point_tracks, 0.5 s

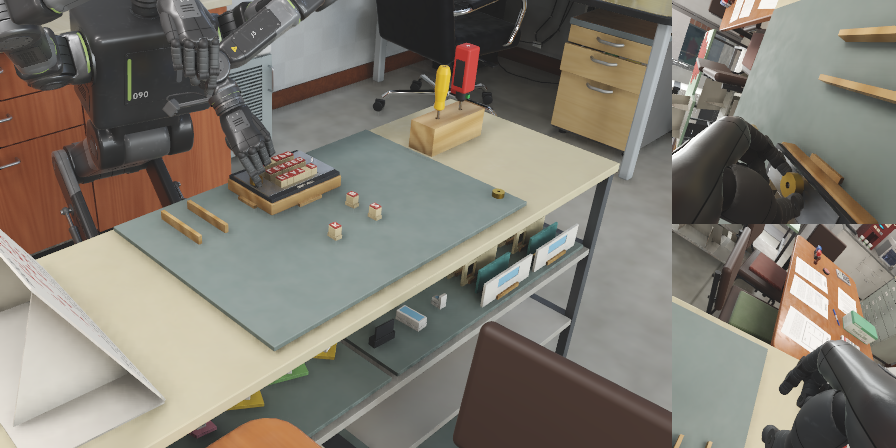R -217 -227 1257, -5 85 52, 54 46 -70, 21, tips 15 22 124, 15 72 126, 6 43 74, -10 40 66, -22 39 60. L -160 -93 1539, 27 74 61, -39 -50 77, 9, tips 16 -30 124, 16 -63 125, 6 -43 68, -10 -40 61, -21 -40 55. Base. Camera 793, 4 -85 -52
0: (197.3, 8.2, 1.195)
1: (195.4, 77.9, 1.272)
2: (206.2, 86.4, 1.243)
3: (0.015, 0.022, 0.124)
4: (0.015, 0.072, 0.126)
5: (0.006, 0.043, 0.074)
6: (-0.010, 0.040, 0.066)
7: (-0.022, 0.039, 0.060)
10: (232.8, 126.3, 1.465)
11: (252.0, 172.6, 1.550)
12: (256.5, 179.2, 1.528)
13: (0.016, -0.030, 0.124)
14: (0.016, -0.063, 0.125)
15: (0.006, -0.043, 0.068)
16: (-0.010, -0.040, 0.061)
17: (-0.021, -0.040, 0.055)
base: (0.000, 0.000, 0.000)

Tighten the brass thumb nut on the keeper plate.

0: (198.3, 8.0, 1.195)
1: (196.1, 77.7, 1.272)
2: (207.1, 86.3, 1.243)
3: (0.015, 0.021, 0.124)
5: (0.006, 0.044, 0.074)
7: (-0.021, 0.039, 0.060)
10: (237.1, 117.5, 1.500)
11: (257.4, 173.4, 1.549)
12: (251.2, 177.2, 1.534)
13: (0.017, -0.050, 0.118)
14: (0.019, -0.046, 0.119)
15: (0.006, -0.043, 0.064)
16: (-0.009, -0.041, 0.058)
17: (-0.021, -0.041, 0.052)
